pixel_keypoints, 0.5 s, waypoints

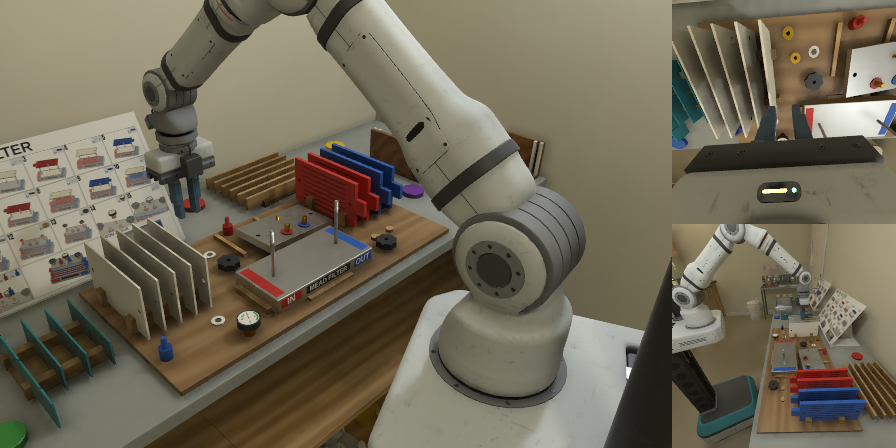R -272 -29 1069, 0 86 50, 69 -37 63, 22. Base. Camera 703, 1 -86 -50

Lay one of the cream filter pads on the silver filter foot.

R330401510329496510348484510 B500500500
